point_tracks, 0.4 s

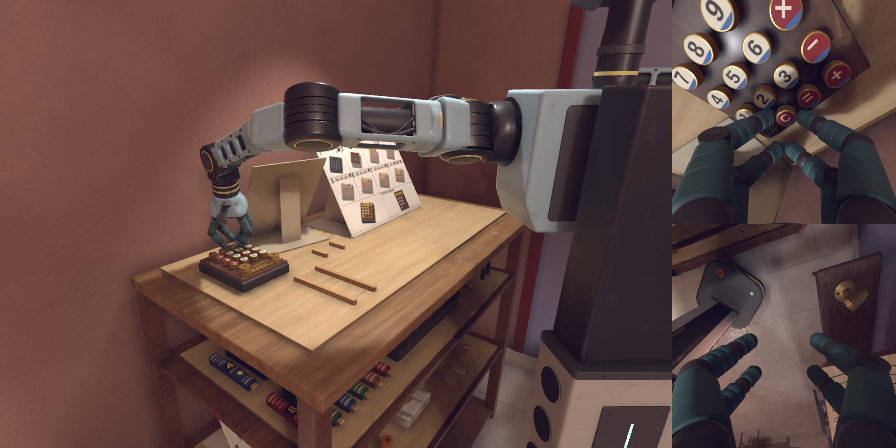R 702 -148 1038, 9 97 21, 81 -19 55, 49, tips 19 -32 131, 19 32 131, -19 32 131, -19 -32 131. L -250 40 968, -2 83 55, -100 2 -6, 18, tips 18 19 130, 19 -15 131, -19 -7 131, -19 9 130. Base. Camera 418, 0 -95 -33
0: (604.4, 119.8, 1.013)
1: (596.3, 168.3, 1.019)
2: (607.8, 165.3, 1.056)
3: (0.019, -0.032, 0.131)
4: (0.019, 0.032, 0.131)
5: (-0.019, 0.032, 0.131)
6: (-0.019, -0.032, 0.131)
10: (226.5, 196.8, 0.902)
11: (225.3, 239.6, 0.967)
12: (241.1, 239.2, 0.969)
13: (0.018, 0.019, 0.130)
14: (0.019, -0.015, 0.131)
15: (-0.019, -0.007, 0.131)
16: (-0.019, 0.009, 0.130)
base: (0.000, 0.000, 0.000)

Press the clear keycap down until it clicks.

0: (604.7, 119.8, 1.012)
1: (596.4, 168.3, 1.019)
2: (607.9, 165.3, 1.056)
10: (224.1, 190.1, 0.896)
11: (220.6, 233.7, 0.961)
12: (241.2, 233.2, 0.964)
13: (0.018, 0.022, 0.131)
14: (0.019, -0.023, 0.131)
15: (-0.019, -0.022, 0.131)
16: (-0.019, 0.022, 0.130)
